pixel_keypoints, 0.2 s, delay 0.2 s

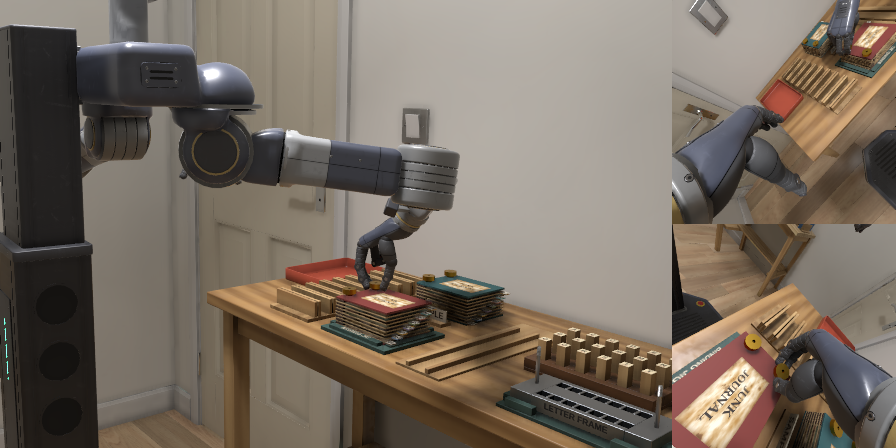R 79 117 1454, -1 99 17, -80 -11 58, 18, tips 14 30 124, 24 62 125, 6 64 125, -10 41 59, -21 40 53. L -270 -103 1592, -11 99 10, -92 -7 -39, 96, tips 15 12 123, 21 -106 124, 4 -106 125, -13 -107 122, -28 -104 102. Base. Camera 443, 2 -98 -18

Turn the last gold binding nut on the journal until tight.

R540497499541589500537584500t503513496i499494498m500493498r499501497l500501497 L381345500 B500500500
